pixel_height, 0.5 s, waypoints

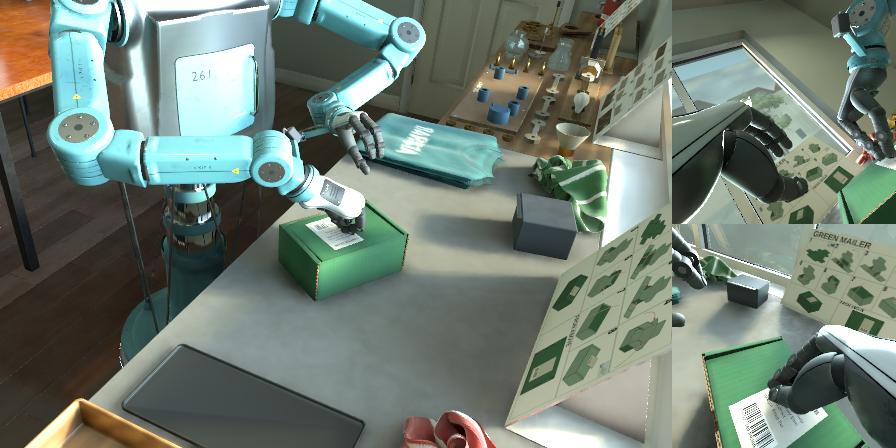R 65 585 885, 14 87 48, 96 0 -28, 0, tips 14 39 124, 22 48 125, 4 47 124. L 105 515 1006, 42 50 -76, -19 87 47, 40, tips 15 -19 125, 21 -74 125, 4 -74 126. Base. Camera 688, 4 55 83, 100 -8 0

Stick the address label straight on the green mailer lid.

R348233102500500500500t500503499i500502500m500502501 L368159173t500499500i500501500m500500500
